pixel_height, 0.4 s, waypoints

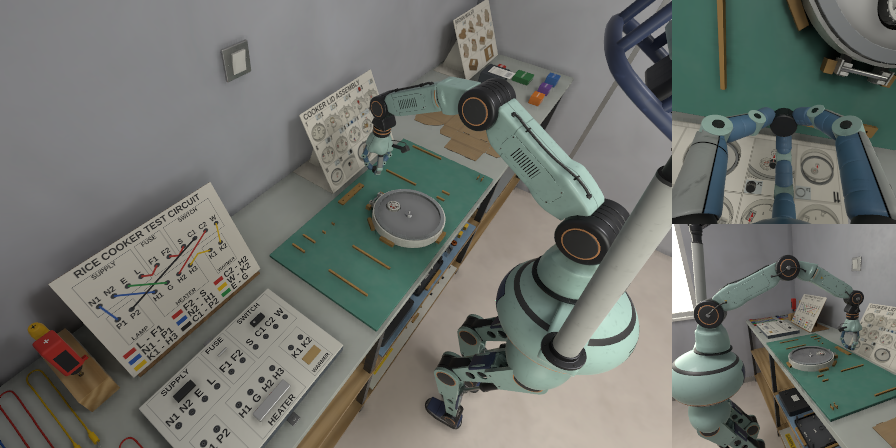R 175 883 1072, 0 100 1, -82 0 -57, 22, tips 0 -19 146, 16 9 146, -16 9 146. Base. Camera 967, 3 74 67, 100 -4 0

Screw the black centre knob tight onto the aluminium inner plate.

R388182084499429500486t500510496i488493494m513493493 B500500500
